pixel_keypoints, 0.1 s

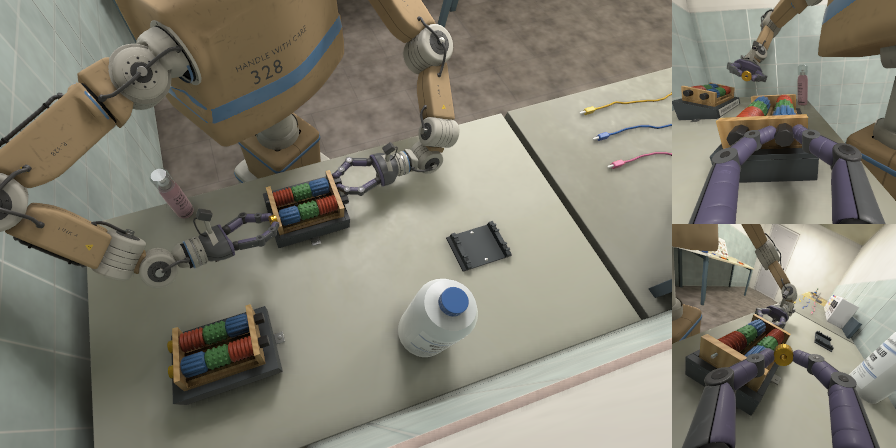R -144 -4 830, 84 -37 39, 54 51 -67, 18, tips 0 -18 146, 0 16 146. L 9 -107 954, -95 28 -14, -31 -85 43, 16, tips 0 17 145, 0 -16 146. Base. Camera 882, 0 -45 -90

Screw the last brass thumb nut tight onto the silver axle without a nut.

R373504557423473532426479542t500512496i500481492 L547416500501430497504439503t500488495i500520491 B500500500
